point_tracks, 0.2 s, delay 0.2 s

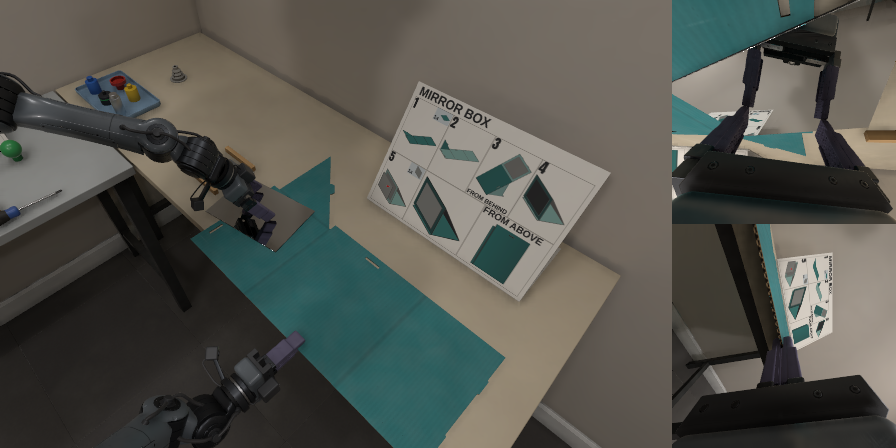R -77 227 823, 71 -54 46, 0 -65 -76, 2. L -182 -56 1033, 49 38 78, -40 -70 59, 94. Base. Camera 776, 0 -65 -76
0: (245.3, 384.2, 0.768)
1: (295.7, 342.6, 0.831)
2: (294.9, 337.7, 0.814)
10: (226.2, 176.8, 0.939)
11: (253.4, 184.8, 1.067)
12: (267.4, 216.1, 0.999)
base: (0.000, 0.000, 0.000)

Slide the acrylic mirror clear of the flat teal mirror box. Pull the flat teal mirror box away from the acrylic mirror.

0: (254.2, 418.1, 0.731)
1: (306.3, 371.7, 0.793)
2: (305.7, 367.6, 0.778)
10: (215.9, 184.6, 0.929)
11: (244.5, 191.8, 1.057)
12: (257.7, 224.2, 0.990)
